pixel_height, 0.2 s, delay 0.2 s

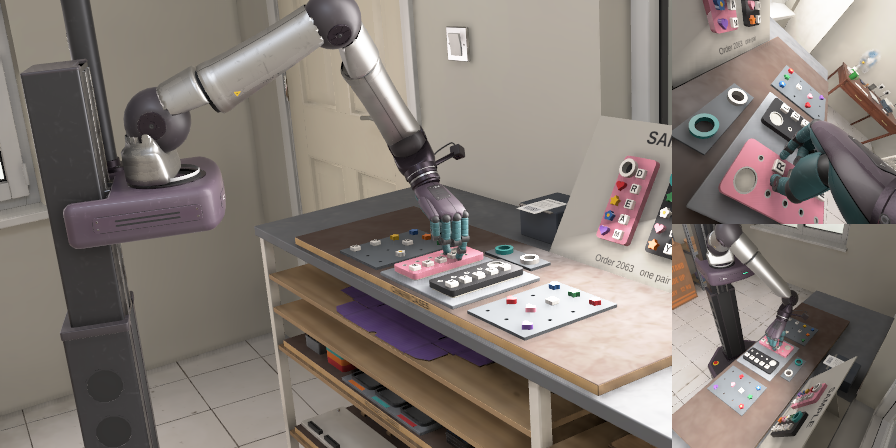R 169 581 1677, 0 100 0, 48 0 -88, 13, tips 15 27 125, 15 66 126, 7 43 71, -10 41 62, -22 40 56. Base. Camera 639, -3 29 96, 99 10 0

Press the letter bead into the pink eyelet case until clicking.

R451243071t500500500i500500500m500500503r500500503l500500503 B500500500
